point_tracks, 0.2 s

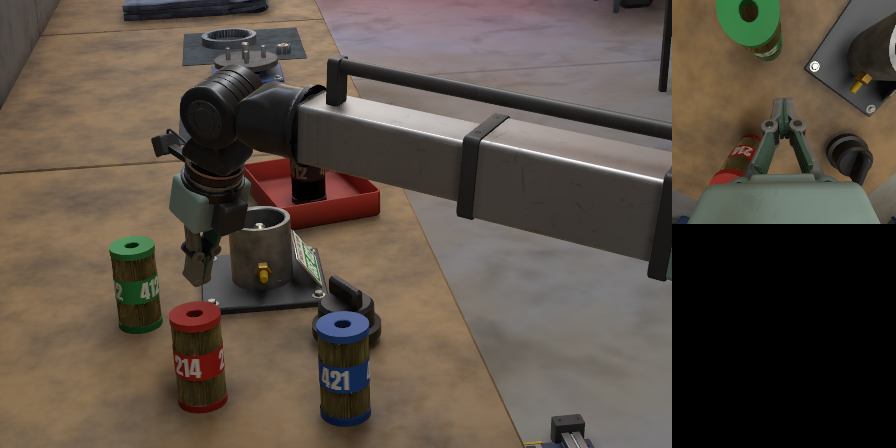R -160 54 1275, -20 77 61, 73 -30 61, 0. Base. Camera 646, -3 -92 -40
0: (210.1, 187.7, 1.201)
1: (189.6, 272.1, 1.268)
2: (203.6, 266.5, 1.281)
base: (0.000, 0.000, 0.000)

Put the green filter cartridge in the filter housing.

0: (210.2, 187.5, 1.201)
1: (189.6, 272.0, 1.268)
2: (203.7, 266.5, 1.281)
